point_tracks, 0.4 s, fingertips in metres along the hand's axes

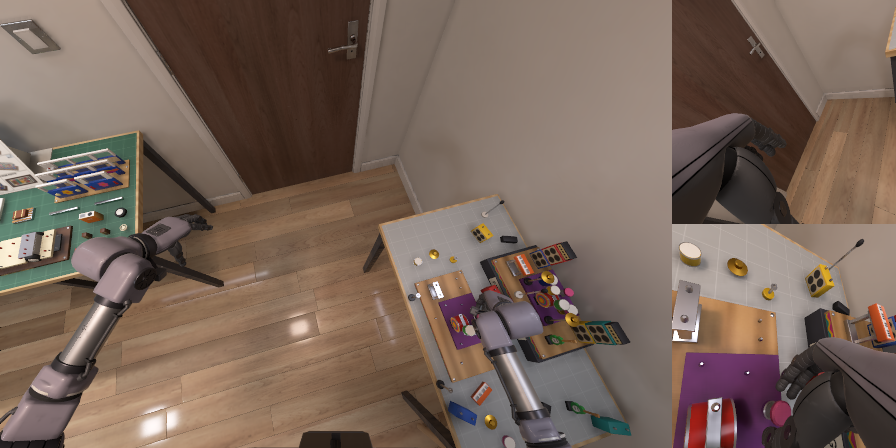R 453 283 795, 1 70 72, 42 -65 63, 40, tips 15 19 125, 23 74 126, 5 74 125, -11 40 66, -27 38 59. L -392 55 705, 0 36 93, -38 86 -34, 96, tips 15 12 123, 26 -105 124, 5 -106 125, -16 -106 122, -40 -102 103. Base. Head 0 69. Camera 1707, 0 -36 -93
0: (497.1, 294.6, 0.709)
1: (479.1, 322.1, 0.776)
2: (480.4, 305.3, 0.814)
3 thumb: (0.015, 0.019, 0.125)
4 index: (0.023, 0.074, 0.126)
5 middle: (0.005, 0.074, 0.125)
6 ring: (-0.011, 0.040, 0.066)
7 little: (-0.027, 0.038, 0.059)
10: (167.1, 227.8, 0.593)
11: (181.6, 261.9, 0.685)
12: (205.2, 224.7, 0.724)
13 thumb: (0.015, 0.012, 0.123)
14 index: (0.026, -0.105, 0.124)
15 middle: (0.005, -0.106, 0.125)
16 ring: (-0.016, -0.106, 0.122)
17 little: (-0.040, -0.102, 0.103)
base: (0.000, 0.000, 0.000)
head: (0.002, 1.200)

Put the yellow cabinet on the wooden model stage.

0: (500.0, 291.4, 0.697)
1: (481.6, 319.6, 0.764)
2: (482.8, 302.6, 0.802)
6 ring: (-0.012, 0.040, 0.066)
10: (167.2, 227.9, 0.593)
11: (181.7, 261.9, 0.685)
12: (205.3, 224.7, 0.724)
